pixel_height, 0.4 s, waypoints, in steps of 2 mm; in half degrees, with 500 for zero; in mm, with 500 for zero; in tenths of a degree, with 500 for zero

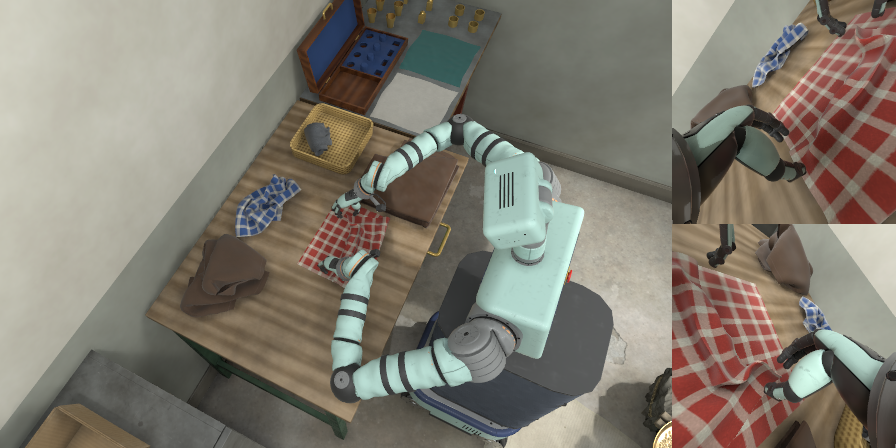R -30 1306 792, 0 100 0, -100 0 -5, 32, tips 12 17 104, 17 61 105, 3 62 106. L -70 1314 592, -1 100 0, 85 1 -53, 43, tips 12 -12 104, 17 -68 105, 4 -67 105. Base. Camera 2148, -4 86 50, 100 5 0

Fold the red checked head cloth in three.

R347217409500500500501t500500500i500500500m500500500 L335275408500500500501t500500500i500500500m500500500 B500500500
